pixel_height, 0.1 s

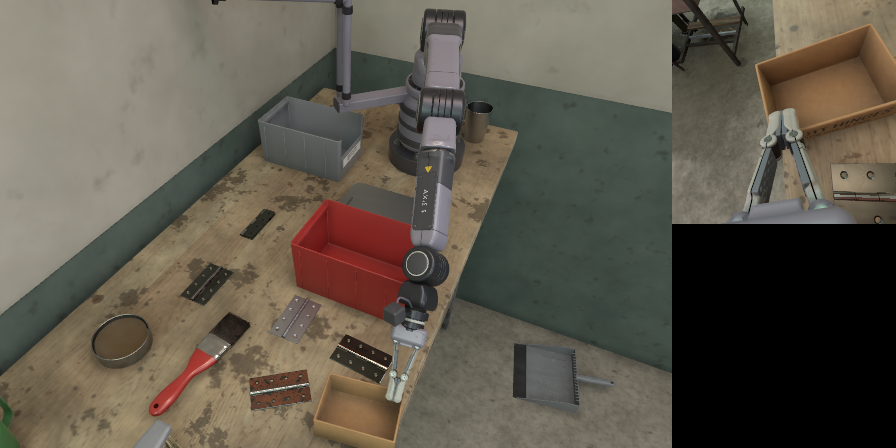R 92 706 403, -26 65 -71, -94 1 35, 0. Camera 763, 0 66 75, 100 0 0

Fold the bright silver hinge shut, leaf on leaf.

R394382057506500498501
